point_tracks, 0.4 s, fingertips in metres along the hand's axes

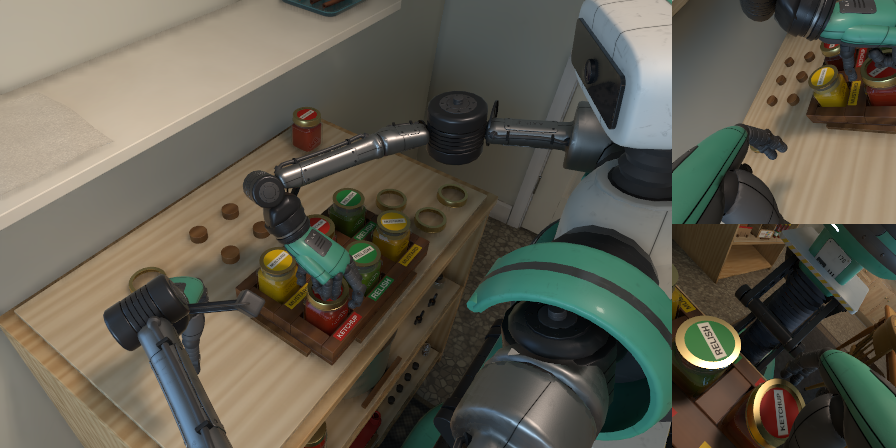R -14 111 883, -4 73 68, 92 29 -26, 84, tips 15 -3 125, 23 96 125, 7 96 125, -10 41 66, -21 40 59. L -198 157 728, -4 72 69, 15 69 -71, 90, tips 15 6 124, 24 -99 126, 6 -99 126, -10 -40 66, -22 -39 59. Base. Camera 812, 4 -72 -69
0: (329.0, 238.2, 0.801)
1: (299.7, 277.9, 0.896)
2: (354.9, 297.7, 0.869)
3 thumb: (0.015, -0.003, 0.125)
4 index: (0.023, 0.096, 0.125)
5 middle: (0.007, 0.096, 0.125)
6 ring: (-0.010, 0.041, 0.066)
7 little: (-0.021, 0.040, 0.059)
10: (180.9, 278.8, 0.645)
11: (193.2, 368.2, 0.689)
12: (196.7, 303.0, 0.767)
13 thumb: (0.015, 0.006, 0.124)
14 index: (0.024, -0.099, 0.126)
15 middle: (0.006, -0.099, 0.126)
16 ring: (-0.010, -0.040, 0.066)
17 little: (-0.022, -0.039, 0.059)
base: (0.000, 0.000, 0.000)

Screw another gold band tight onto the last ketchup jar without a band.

0: (328.3, 238.3, 0.800)
1: (303.5, 278.6, 0.895)
2: (349.6, 297.1, 0.870)
3 thumb: (0.015, 0.011, 0.125)
4 index: (0.023, 0.087, 0.125)
5 middle: (0.007, 0.087, 0.124)
6 ring: (-0.010, 0.041, 0.065)
7 little: (-0.021, 0.040, 0.058)
10: (181.0, 278.9, 0.645)
11: (193.4, 368.2, 0.689)
12: (196.8, 303.1, 0.767)
13 thumb: (0.015, 0.005, 0.124)
16 ring: (-0.010, -0.040, 0.065)
17 little: (-0.021, -0.039, 0.059)
